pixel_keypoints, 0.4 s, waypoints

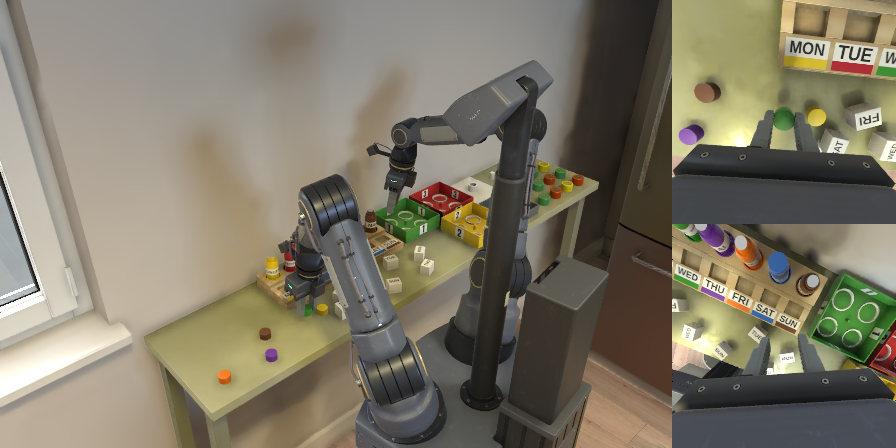R 157 -53 1767, -13 81 57, 34 -50 79, 37. L -73 208 1581, -8 78 62, 76 -36 54, 27. Camera 1053, -2 -85 -53

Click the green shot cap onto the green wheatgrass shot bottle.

R563415500 L471515506472567501466572510
